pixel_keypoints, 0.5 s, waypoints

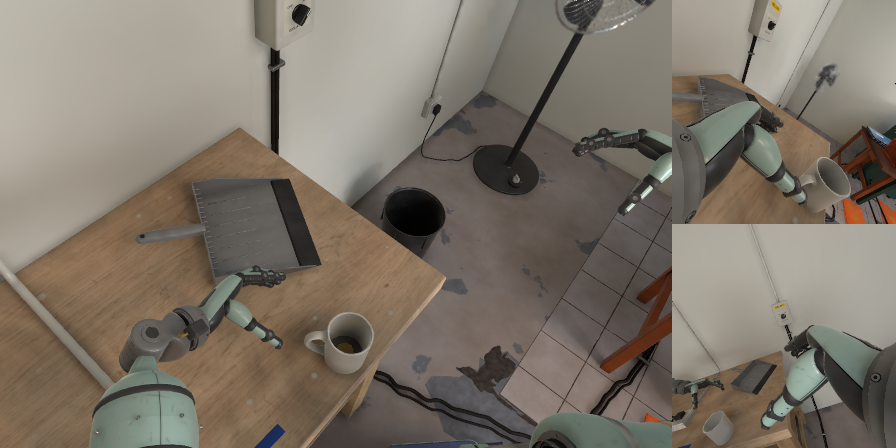R 418 -74 792, -85 48 22, -39 -85 35, 96, tips 15 -12 123, 21 106 124, 4 106 125, -13 107 122. L -97 138 829, 80 33 51, 5 80 -60, 96, tips 15 12 123, 21 -106 124, 4 -106 125, -13 -107 122. Camera 889, 10 -59 -80

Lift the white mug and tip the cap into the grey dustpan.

R840369500786474500744384500 L374595514436681504445585503i500500500m500500500
